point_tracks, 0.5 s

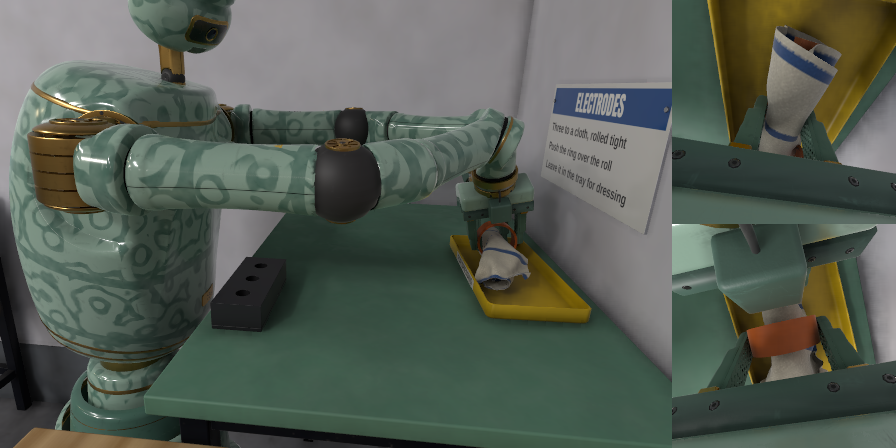R 286 26 791, 24 74 63, 97 -16 -19, 67. L 298 37 848, 10 99 9, 98 -9 -17, 35. Base. Camera 1184, 3 -95 -30
0: (493.6, 184.7, 0.715)
1: (470.0, 241.4, 0.799)
2: (520.2, 234.0, 0.783)
10: (485.6, 179.9, 0.838)
11: (505.2, 241.2, 0.843)
12: (475.6, 243.5, 0.853)
base: (0.000, 0.000, 0.000)

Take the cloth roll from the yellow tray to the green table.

0: (464.9, 168.0, 0.712)
1: (447.7, 225.9, 0.795)
2: (488.7, 219.5, 0.782)
10: (460.7, 164.8, 0.835)
11: (476.9, 226.9, 0.841)
12: (452.5, 228.6, 0.848)
